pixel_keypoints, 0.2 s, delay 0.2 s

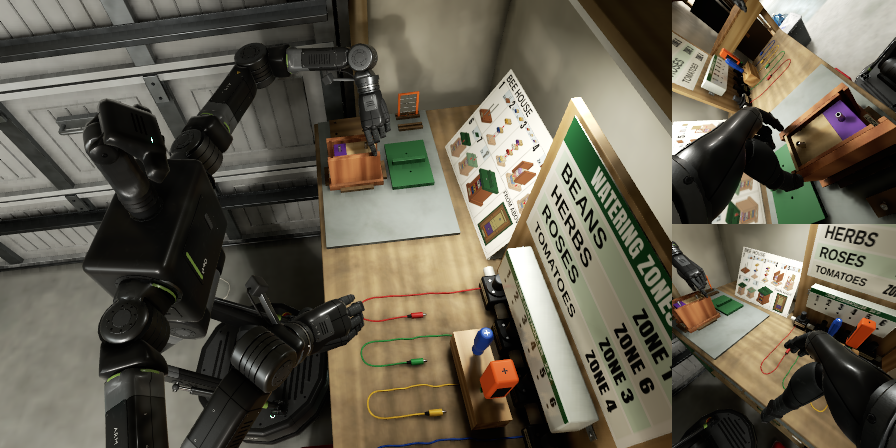R -24 166 817, -8 12 99, 94 -32 11, 96, tips 15 -12 123, 21 106 124, 4 106 125, -13 107 122, -28 104 102. L 104 -237 1223, 22 56 80, -7 -81 59, 53, tips 15 0 124, 15 -93 125, 6 -44 72, -10 -40 63, -21 -40 57. Base. Camera 1015, -9 -57 -81

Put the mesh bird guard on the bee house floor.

R490638500t500500500 L529322497534357500538386496t500500500i500500500m500500502r500500503l500500502 B500500500
